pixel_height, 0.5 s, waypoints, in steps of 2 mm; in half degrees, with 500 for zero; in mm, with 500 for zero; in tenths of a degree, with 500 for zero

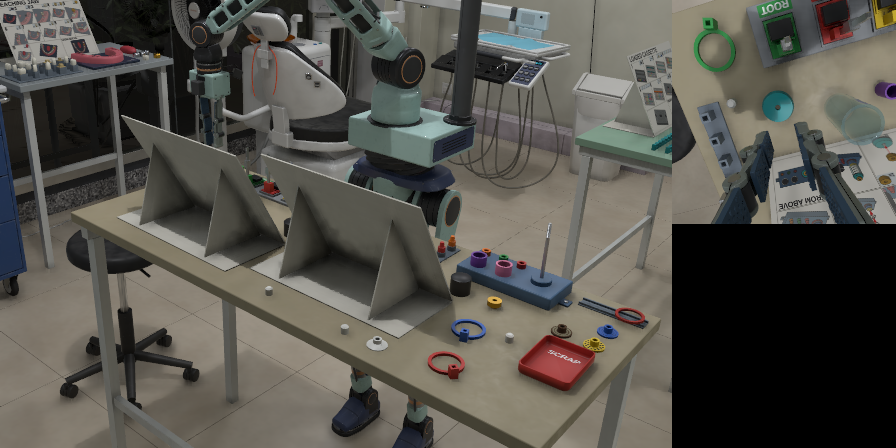R -313 651 1969, 2 100 1, 75 -1 -66, 27. Base. Camera 1676, 1 41 91, 100 -3 0

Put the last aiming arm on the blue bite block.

R150145499500499502500 B500500500
